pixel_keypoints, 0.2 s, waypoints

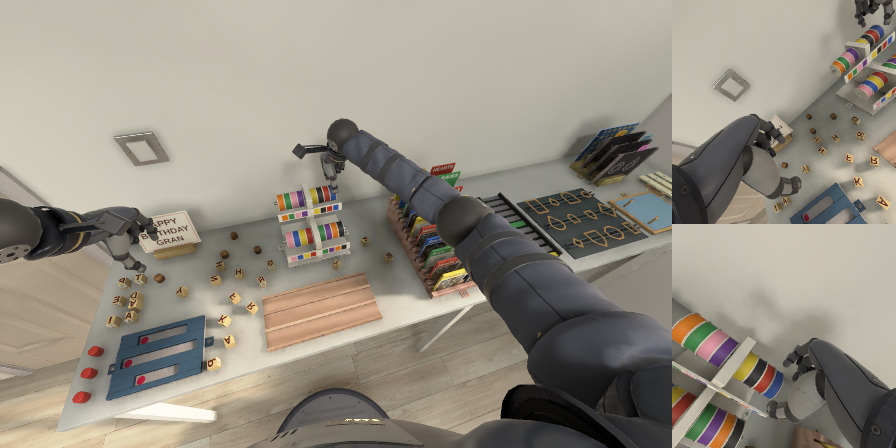R -17 -126 761, 6 70 71, -28 -67 69, 38, tips 15 10 124, 15 84 126, 6 44 74, -10 41 64, -22 40 58. L -368 51 480, 0 64 77, 13 76 -64, 38, tips 15 -10 124, 15 -83 125, 6 -43 74, -10 -41 66, -22 -40 59. Base. Camera 1507, 0 -64 -77

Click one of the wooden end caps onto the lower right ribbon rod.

R486390447497450462492436454t500500500i500500500m500500500r500500502l500500500 L266474499305559495316518503t500500500i500500500m500500500r500500499l500500500
